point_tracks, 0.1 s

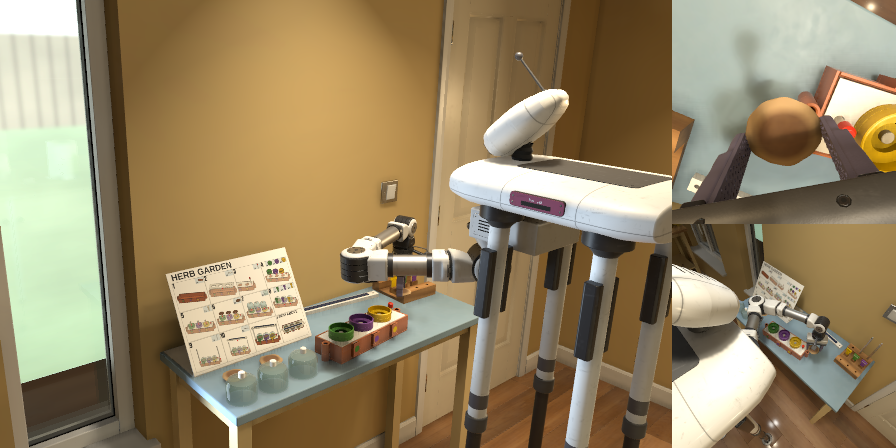R 221 221 2088, -3 96 28, -22 27 -94, 66. Base. Camera 900, 3 -96 -28
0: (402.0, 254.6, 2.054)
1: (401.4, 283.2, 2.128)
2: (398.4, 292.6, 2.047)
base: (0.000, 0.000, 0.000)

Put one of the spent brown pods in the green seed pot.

0: (392.5, 254.7, 2.008)
1: (392.0, 284.6, 2.077)
2: (389.1, 293.0, 2.006)
